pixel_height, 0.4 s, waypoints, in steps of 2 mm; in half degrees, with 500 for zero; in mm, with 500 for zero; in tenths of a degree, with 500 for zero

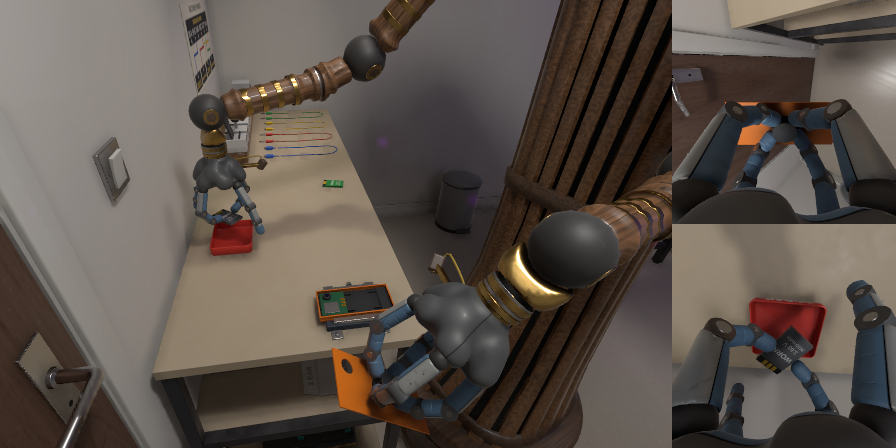R -294 533 829, 0 100 0, -52 0 -86, 37, tips 0 -28 163, 116 0 177, 0 29 163, -118 0 177. L 72 451 285, -63 77 -6, 44 42 80, 27, tips 0 22 173, 20 1 172, 2 -25 174, -26 4 174. Base. Camera 1415, 0 56 83, 100 -1 0

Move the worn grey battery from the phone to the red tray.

R227218436500501500485t500518487i500500500m500473480r500500500 L387382482500500500485t501499499i489498494m493517491r518493490 B500500500
